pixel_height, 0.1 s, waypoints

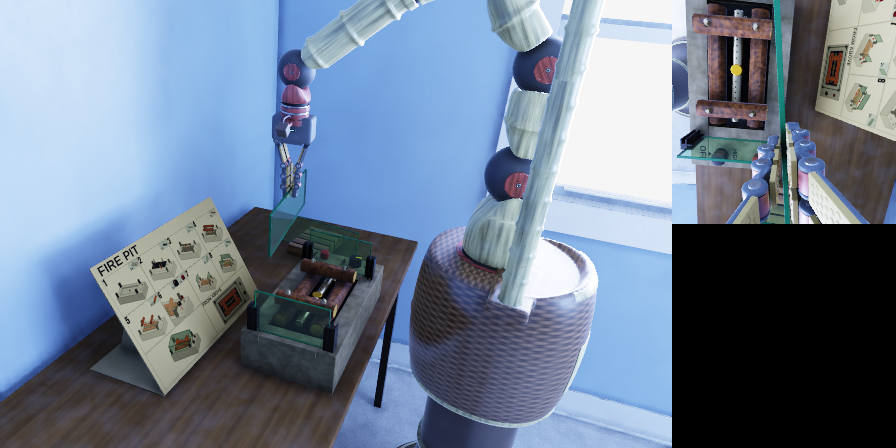R -72 445 1124, 0 100 2, -98 -1 19, 4. Base. Camera 793, 3 43 90, 100 -8 0

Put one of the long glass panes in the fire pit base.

R287196339499509500496 B501500500
